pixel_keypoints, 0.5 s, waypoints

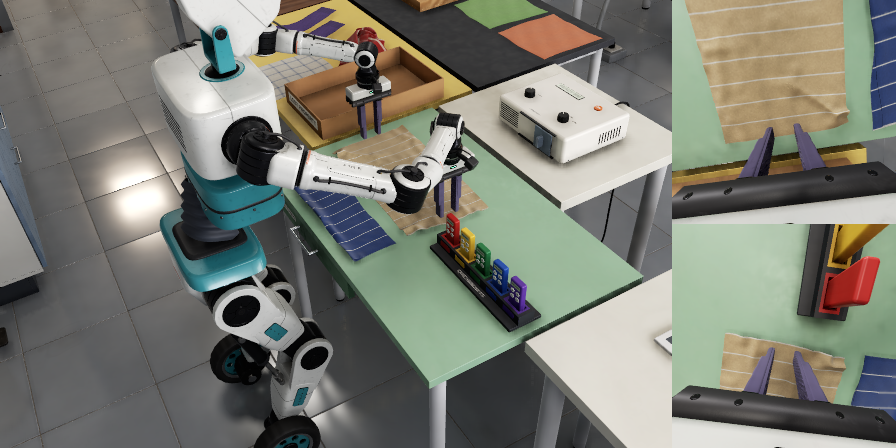R 294 -40 1895, 9 76 65, -90 34 -28, 35. L 107 -283 2202, 8 76 65, -90 34 -29, 37. Base. Camera 1999, -9 -76 -65

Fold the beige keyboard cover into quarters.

R609432510616481509602489511 L534322506528376507542369505 B500500500
